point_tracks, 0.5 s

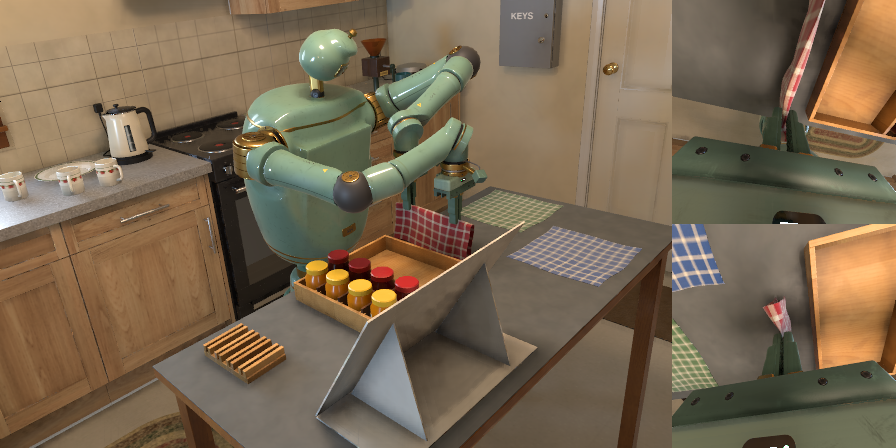R 298 -15 1429, 9 91 41, -71 35 -62, 2. L 197 -53 1536, 10 91 40, -71 35 -61, 9. Base. Camera 716, -9 -91 -40
0: (453.8, 171.7, 1.380)
1: (456.6, 215.6, 1.436)
2: (451.5, 218.6, 1.422)
10: (406.1, 160.4, 1.488)
11: (404.9, 204.8, 1.527)
12: (411.6, 201.4, 1.545)
base: (0.000, 0.000, 0.000)

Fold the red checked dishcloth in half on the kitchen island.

0: (459.1, 178.7, 1.404)
1: (461.8, 221.5, 1.460)
2: (456.5, 224.7, 1.445)
10: (412.0, 167.2, 1.512)
11: (411.0, 210.5, 1.553)
12: (416.8, 207.4, 1.568)
